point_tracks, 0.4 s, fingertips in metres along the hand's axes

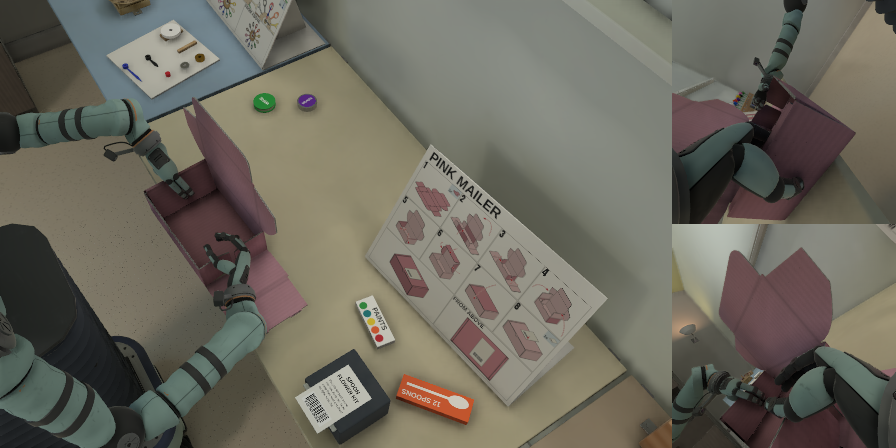R -249 40 1326, -77 -53 35, 63 -67 38, 18, tips 14 24 105, 18 55 105, 4 55 105. L -347 -77 1459, 31 51 80, -62 -53 58, 26, tips 13 -21 104, 17 -59 104, 4 -59 104. Base. Camera 1207, 0 -56 -83
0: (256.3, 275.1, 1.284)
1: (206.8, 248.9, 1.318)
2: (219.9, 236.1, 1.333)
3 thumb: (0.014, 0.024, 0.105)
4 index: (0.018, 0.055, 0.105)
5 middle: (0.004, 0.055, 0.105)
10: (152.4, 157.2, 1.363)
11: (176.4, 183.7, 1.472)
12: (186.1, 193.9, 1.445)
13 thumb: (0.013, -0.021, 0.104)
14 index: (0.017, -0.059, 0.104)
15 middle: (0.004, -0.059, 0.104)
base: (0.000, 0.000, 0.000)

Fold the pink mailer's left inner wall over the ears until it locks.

0: (256.4, 275.8, 1.286)
1: (206.9, 249.5, 1.320)
2: (220.2, 236.6, 1.335)
3 thumb: (0.013, 0.024, 0.105)
5 middle: (0.003, 0.056, 0.105)
10: (155.6, 160.0, 1.359)
11: (178.4, 185.5, 1.468)
12: (184.2, 192.1, 1.455)
13 thumb: (0.013, -0.034, 0.101)
14 index: (0.017, -0.049, 0.103)
15 middle: (0.004, -0.054, 0.103)
